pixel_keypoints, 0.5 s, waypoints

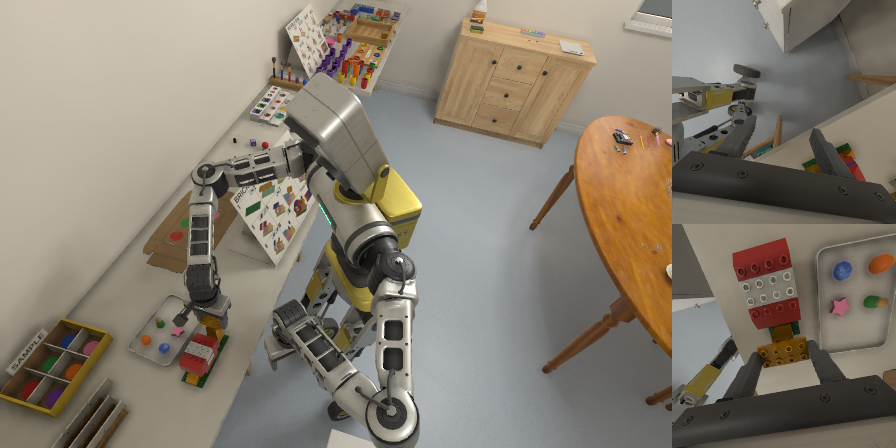R -345 268 1067, -10 67 74, -95 -28 13, 63. L -116 336 961, -10 67 74, -88 30 -38, 74. Base. Camera 1892, 10 -67 -74

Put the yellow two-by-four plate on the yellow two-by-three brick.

R370610506389650506365638505 L454666500436710500470686500 B500500500
